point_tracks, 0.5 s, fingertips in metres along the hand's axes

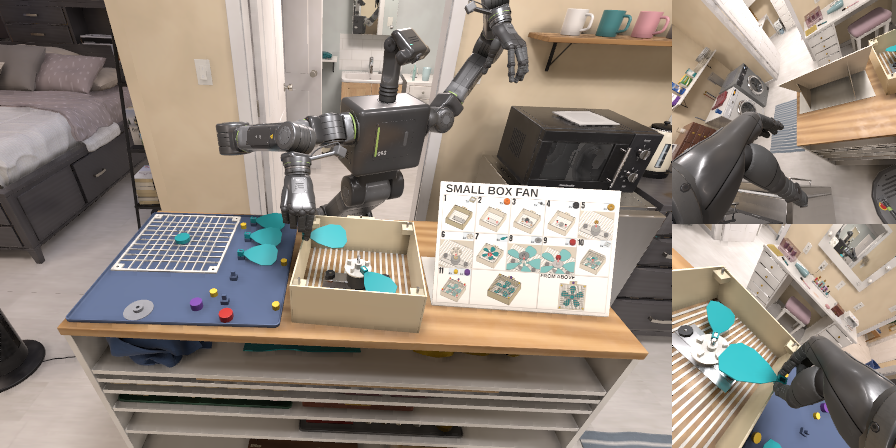R -71 22 851, -3 84 55, 12 55 -83, 1, tips 15 35 124, 16 57 126, 7 45 62, -10 43 55, -22 42 51. L 494 -455 1087, -3 84 55, -39 -51 76, 96, tips 15 12 123, 21 -106 124, 4 -106 125, -13 -107 122, -28 -104 102. Base. Camera 640, 3 -84 -55
0: (304.6, 187.1, 0.785)
1: (305.0, 229.7, 0.860)
2: (305.5, 234.7, 0.842)
3 thumb: (0.015, 0.035, 0.124)
4 index: (0.016, 0.057, 0.126)
5 middle: (0.007, 0.045, 0.062)
6 ring: (-0.010, 0.043, 0.055)
7 little: (-0.022, 0.042, 0.051)
10: (509.5, 28.4, 1.022)
11: (484.2, 69.7, 1.132)
12: (512.6, 77.1, 1.043)
13 thumb: (0.015, 0.012, 0.123)
14 index: (0.021, -0.106, 0.124)
15 middle: (0.004, -0.106, 0.125)
16 ring: (-0.013, -0.107, 0.122)
17 little: (-0.028, -0.104, 0.102)
base: (0.000, 0.000, 0.000)

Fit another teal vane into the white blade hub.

0: (364.4, 195.1, 0.798)
1: (359.6, 236.5, 0.872)
2: (361.9, 241.3, 0.855)
3 thumb: (0.017, 0.050, 0.119)
4 index: (0.019, 0.040, 0.119)
6 ring: (-0.010, 0.043, 0.056)
